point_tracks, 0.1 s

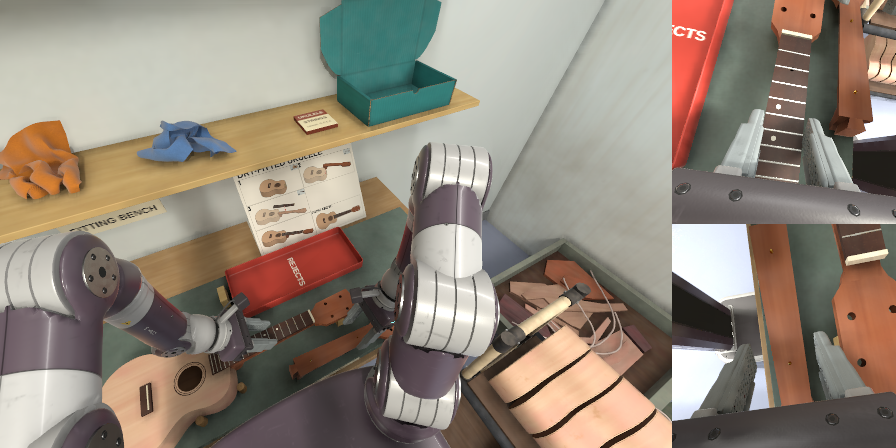R 50 265 700, -48 76 44, -47 -65 60, 58. L -167 266 683, 57 31 76, 47 65 -60, 40. Base. Camera 803, 0 -68 -74
0: (382.2, 299.7, 0.647)
1: (363.7, 345.2, 0.677)
2: (347.4, 317.5, 0.724)
10: (221.8, 333.3, 0.591)
11: (269.4, 345.1, 0.665)
12: (261.5, 323.1, 0.701)
base: (0.000, 0.000, 0.000)

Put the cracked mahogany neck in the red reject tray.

10: (222.3, 334.4, 0.593)
11: (267.0, 338.6, 0.679)
12: (264.3, 331.0, 0.691)
